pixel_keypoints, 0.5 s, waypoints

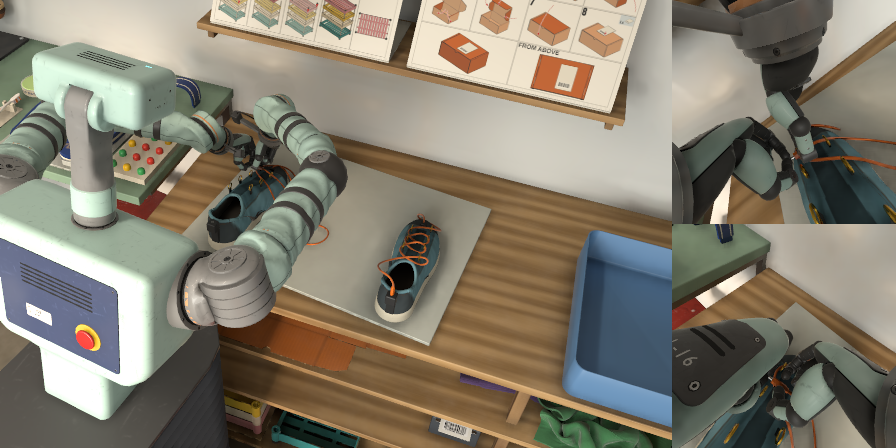R -187 -132 1605, -42 81 41, 30 -30 90, 5, tips 15 27 90, 15 53 92, 5 36 62. L -207 -140 1611, 19 70 68, -36 70 -62, 0, tips 15 -32 90, 16 -43 92, 5 -37 53. Base. Camera 1123, 5 -72 -70

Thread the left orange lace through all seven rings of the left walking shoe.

R440353500420418503423416498t500504500i501494500m500500500 Lt502485490i503514489m500500500 B500500500
